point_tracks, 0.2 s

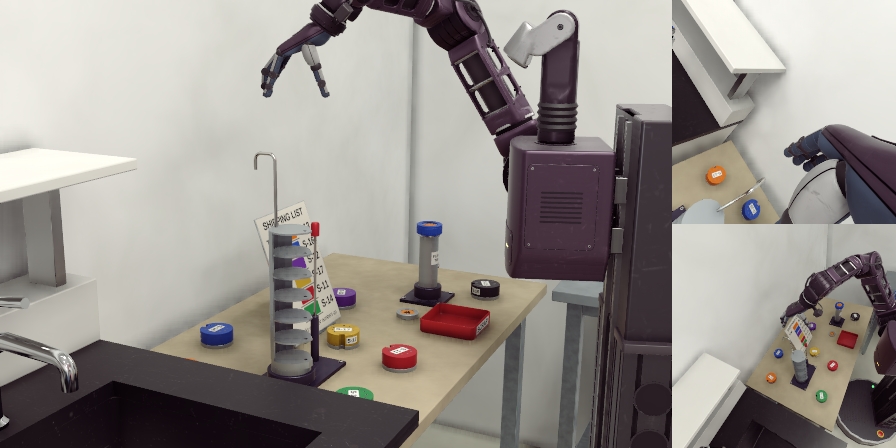R -68 -224 1490, 0 97 24, -99 -3 13, 81, tips 13 -10 103, 18 89 104, 3 90 105, -11 90 102, -24 88 86. Base. Camera 678, 0 -97 -24
0: (293.9, 17.6, 1.461)
1: (324.4, 90.8, 1.483)
2: (265.8, 90.3, 1.496)
3: (0.013, -0.010, 0.103)
4: (0.018, 0.089, 0.104)
5: (0.003, 0.090, 0.105)
6: (-0.011, 0.090, 0.102)
7: (-0.024, 0.088, 0.086)
base: (0.000, 0.000, 0.000)

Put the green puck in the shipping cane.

0: (297.6, 15.9, 1.457)
1: (327.9, 89.5, 1.479)
2: (269.0, 88.7, 1.492)
base: (-0.034, 0.012, 0.000)
